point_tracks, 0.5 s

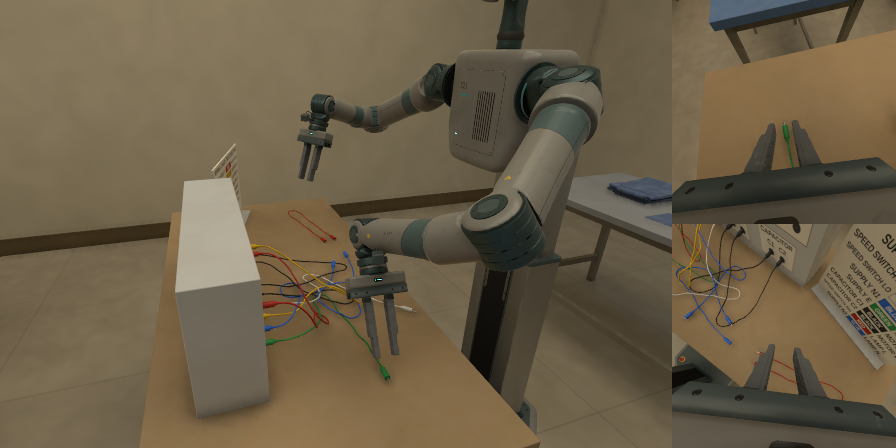R -108 -170 1405, -24 96 13, -74 -27 61, 34. L 107 274 843, 13 97 -19, -97 9 -22, 30. Base. Camera 646, 1 -92 -40
0: (312.8, 142.9, 1.390)
1: (310.4, 177.3, 1.389)
2: (299.8, 174.3, 1.422)
10: (376.1, 293.8, 0.865)
11: (373.4, 351.6, 0.837)
12: (395.4, 347.9, 0.849)
base: (0.000, 0.000, 0.000)

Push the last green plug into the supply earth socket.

0: (312.7, 142.9, 1.390)
1: (310.3, 177.3, 1.389)
2: (299.8, 174.4, 1.422)
10: (374.3, 311.8, 0.881)
11: (373.0, 369.3, 0.853)
12: (394.2, 364.7, 0.866)
